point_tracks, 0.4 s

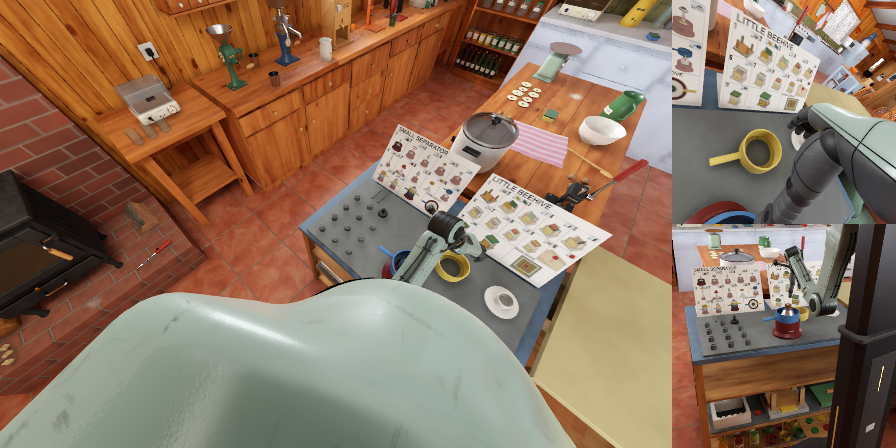R 407 103 798, -1 52 86, 100 -5 4, 115, tips 19 -24 141, 27 136 142, 5 137 143, -16 137 139. Base. Camera 940, 0 -52 -85
0: (466.1, 236.2, 0.696)
1: (430.5, 253.1, 0.796)
2: (467.5, 250.8, 0.801)
3: (0.019, -0.024, 0.141)
4: (0.027, 0.136, 0.142)
5: (0.005, 0.137, 0.143)
6: (-0.016, 0.137, 0.139)
base: (0.000, 0.000, 0.000)

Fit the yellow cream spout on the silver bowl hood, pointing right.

0: (472.4, 235.5, 0.702)
1: (435.6, 247.4, 0.813)
2: (474.6, 255.3, 0.797)
3: (0.019, -0.024, 0.142)
